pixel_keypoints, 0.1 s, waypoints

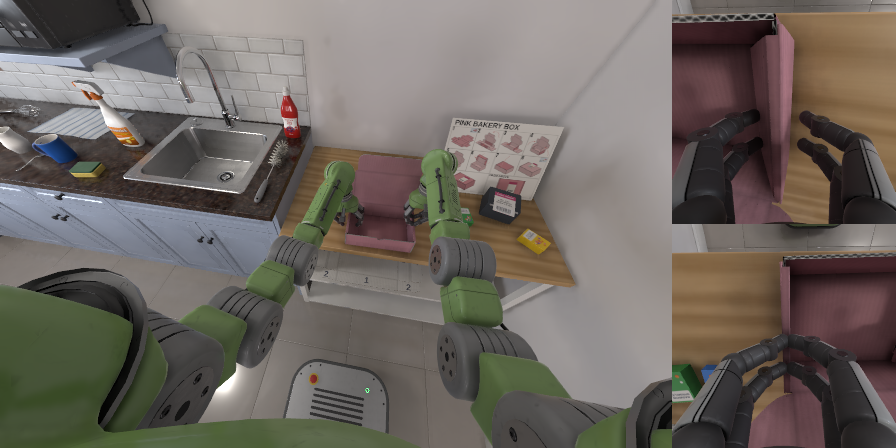R 292 -17 830, 1 59 81, -99 -12 10, 0, tips 19 -1 145, 18 10 145, -18 10 145, -18 -4 146. L 52 -17 889, 17 53 83, -97 -4 22, 42, tips 18 24 146, 18 -34 146, -18 -32 147, -18 24 146. Base. Camera 1536, 0 -61 -80

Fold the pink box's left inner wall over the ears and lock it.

R585462512580495508571494509t500527480i500460470m500458468r500543463 L511467505505493503518495510t500496500i500501501m500502500r500496500 B500500500
